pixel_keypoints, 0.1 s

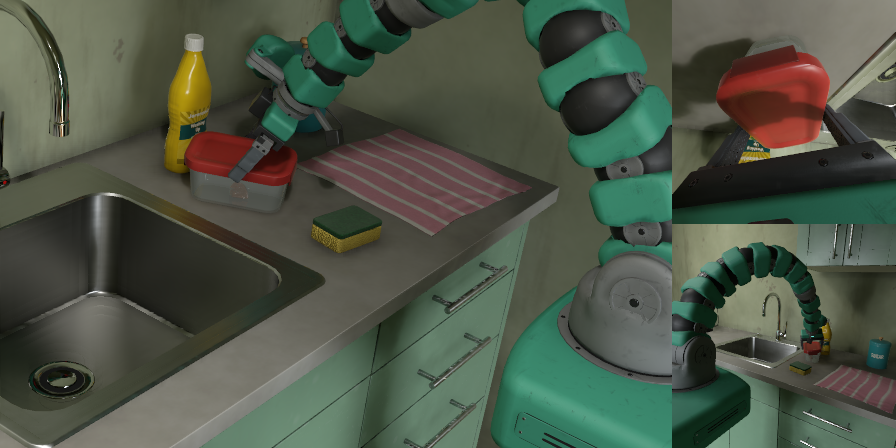R -143 -107 1751, -60 61 52, -14 55 -82, 97. Camera 797, 13 -88 -45

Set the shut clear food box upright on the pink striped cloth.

R453320507416377502401422505
